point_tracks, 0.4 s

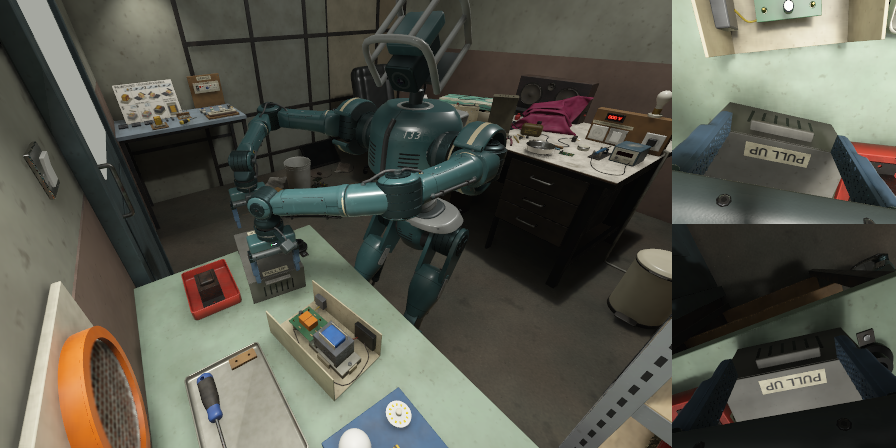R -273 -13 1033, 4 83 55, 91 -26 33, 92. L -154 125 816, 4 83 56, -91 26 -33, 94. Base. Camera 662, -3 -83 -56
0: (246.4, 186.8, 0.967)
1: (236.3, 223.3, 1.015)
2: (269.8, 214.8, 1.052)
10: (269.5, 233.4, 0.749)
11: (255.3, 277.3, 0.797)
12: (297.2, 263.8, 0.834)
base: (0.000, 0.000, 0.000)

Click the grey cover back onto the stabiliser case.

0: (248.7, 193.8, 0.979)
1: (238.3, 229.5, 1.027)
2: (271.3, 221.1, 1.064)
10: (271.2, 242.0, 0.765)
11: (256.8, 284.3, 0.813)
12: (298.0, 271.2, 0.850)
